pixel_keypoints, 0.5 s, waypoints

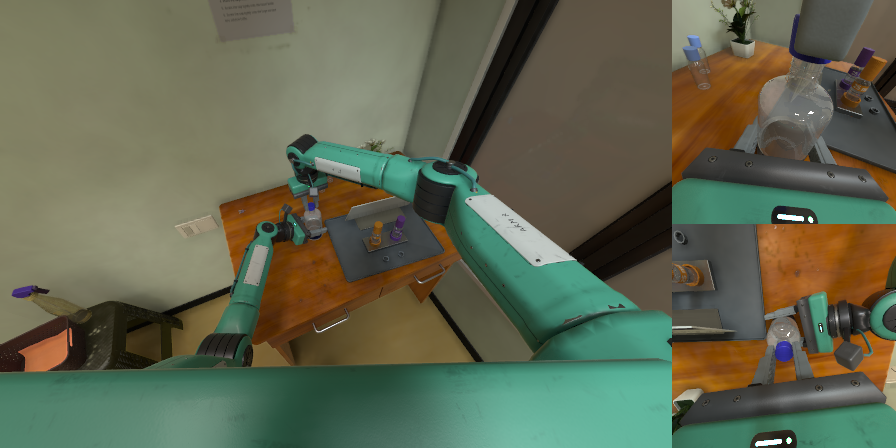R -83 -63 820, 1 62 78, -89 36 -27, 24. L -65 1 923, 78 -17 60, 54 66 -52, 59. Base. Head -1 52. Camera 776, 0 -62 -79

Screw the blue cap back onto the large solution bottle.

R470432507477471502472474510 L453508500486508503478490497 B500500500
